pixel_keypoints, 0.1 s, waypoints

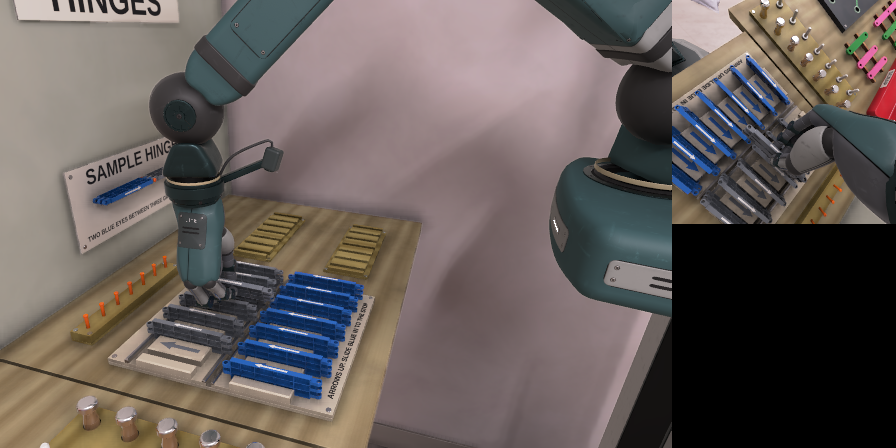R -146 78 602, 9 49 87, -18 86 -47, 4, tips 16 37 125, 23 57 125, 6 56 125. Base. Camera 414, 4 -91 -41

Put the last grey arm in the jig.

R335543441375593451370613454t500505498i500498499m500496498 B500500500
